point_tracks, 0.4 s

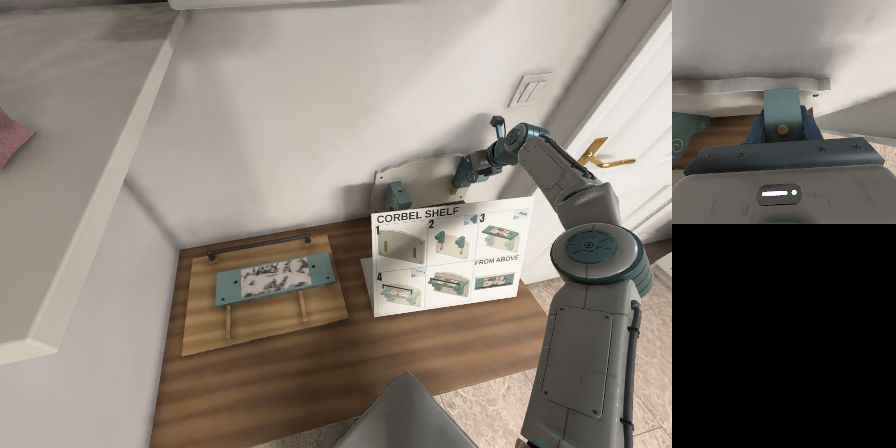R 415 -171 869, -13 9 99, 97 -18 14, 40. Base. Head 50 50. Camera 761, 0 -64 -77
0: (494.9, 155.0, 0.751)
1: (459.5, 169.4, 0.865)
2: (476.9, 166.5, 0.873)
base: (0.000, 0.000, 0.000)
head: (0.868, 0.880)

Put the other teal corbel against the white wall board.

0: (485.2, 170.8, 0.796)
1: (454.4, 183.3, 0.911)
2: (468.2, 180.9, 0.918)
base: (0.000, 0.000, 0.001)
